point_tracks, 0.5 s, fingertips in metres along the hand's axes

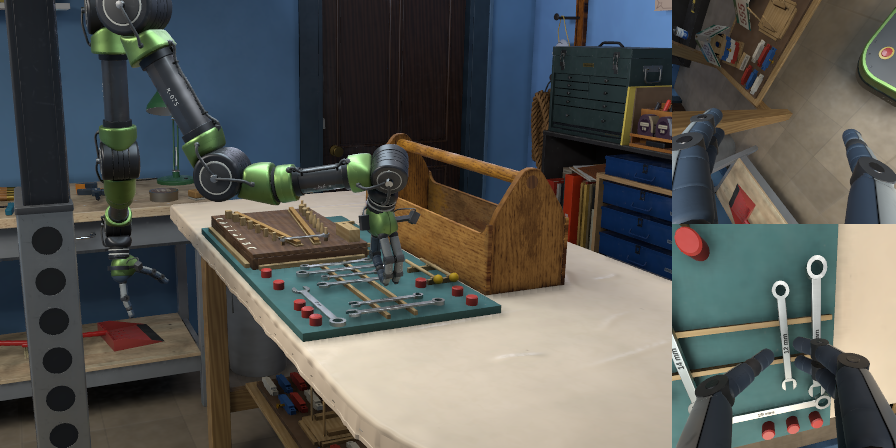R 105 107 1676, 11 99 11, 36 6 -93, 21, tips 0 -20 146, 12 18 147, -12 19 147. L -572 218 2439, 49 77 41, -52 64 -57, 126, tips 0 75 145, 12 -74 147, -12 -74 147. Base. Camera 1528, 0 -97 -23
0: (379.5, 217.6, 1.663)
1: (381.3, 273.4, 1.695)
2: (389.6, 275.9, 1.657)
3 thumb: (0.000, -0.020, 0.146)
4 index: (0.012, 0.018, 0.147)
5 middle: (-0.012, 0.019, 0.147)
10: (122.1, 265.6, 2.390)
11: (130.0, 312.0, 2.398)
12: (161.4, 278.8, 2.481)
13 thumb: (0.000, 0.075, 0.145)
14 index: (0.012, -0.074, 0.147)
15 middle: (-0.012, -0.074, 0.147)
base: (0.000, 0.000, 0.000)

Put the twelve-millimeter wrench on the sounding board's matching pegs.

0: (382.2, 222.4, 1.659)
1: (381.9, 278.0, 1.693)
2: (390.3, 281.1, 1.655)
10: (122.0, 265.6, 2.391)
11: (129.9, 312.1, 2.398)
12: (161.4, 278.8, 2.481)
